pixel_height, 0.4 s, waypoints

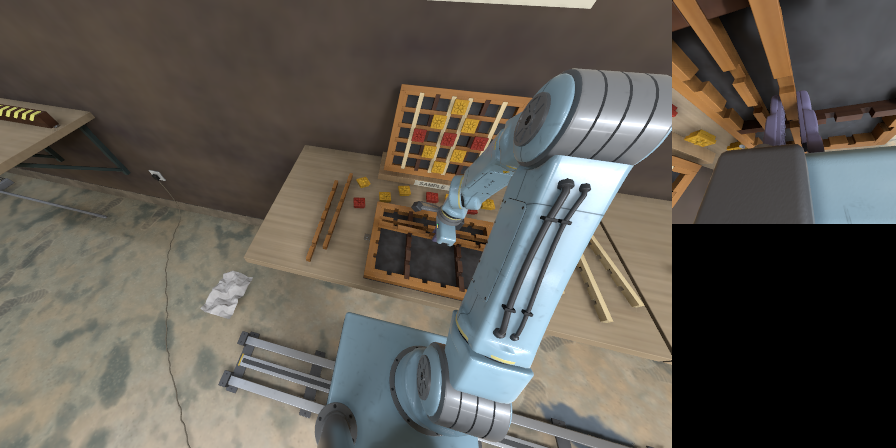R 323 604 399, -4 100 1, -25 0 -97, 13. Base. Camera 656, 0 81 59, 100 0 0

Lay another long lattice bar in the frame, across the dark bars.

R435234047500500500487 B500500500
